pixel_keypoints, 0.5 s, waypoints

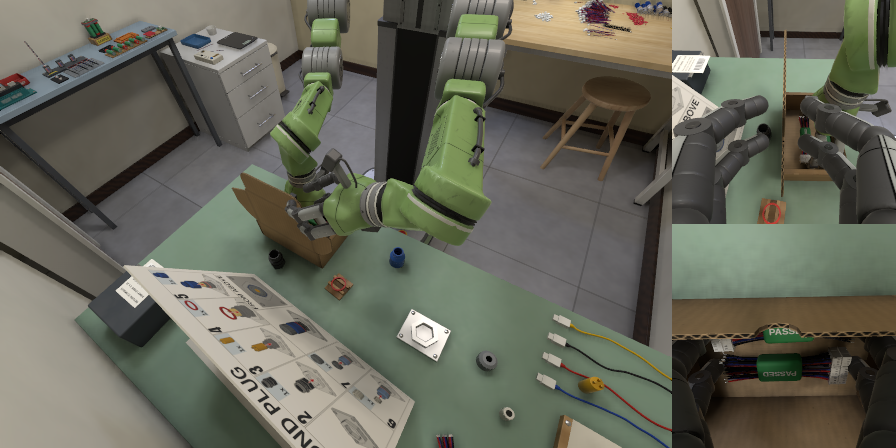R -64 1 765, 4 64 76, 83 41 -39, 113, tips 18 -65 148, 18 64 148, -18 64 148, -18 -64 148. L -49 -34 526, -67 -5 74, 56 -68 47, 26, tips 18 21 147, 18 -21 147, -18 -21 146, -18 21 147. Base. Camera 626, -8 -60 -80

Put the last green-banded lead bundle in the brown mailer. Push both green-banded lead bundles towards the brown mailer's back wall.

R464452494452491491489519498t500508502i500488503m500487503r500513503 L521470500480456502462484498i500500500m500500500r500500500 B500500500
